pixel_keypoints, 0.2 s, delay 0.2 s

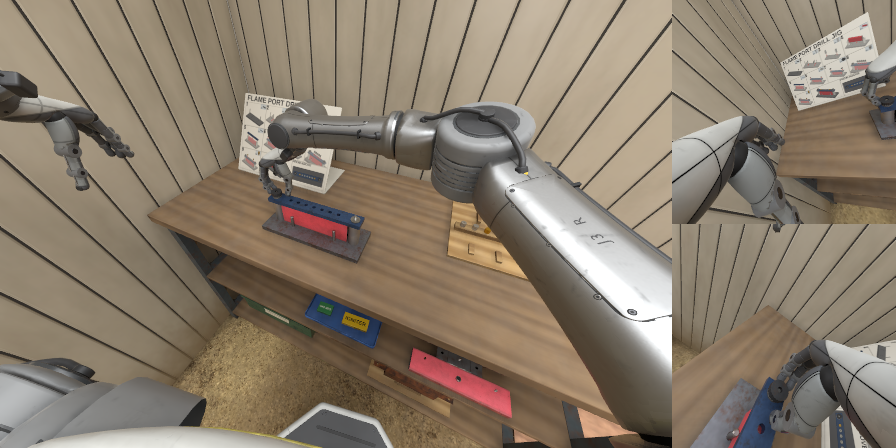R -166 -100 659, 1 73 68, -90 -29 33, 38, tips 14 25 134, 26 81 136, 7 77 135, -11 43 71. L -456 -115 445, 0 72 70, 12 69 -71, 104, tips 9 10 133, 25 -112 135, 6 -113 135, -11 -113 131. Base. Camera 511, 0 -72 -70

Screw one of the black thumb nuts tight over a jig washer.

R431391498447452501433446497t500500500i499495499m500499499r500500499 L218312495250438496288391497 B500500500
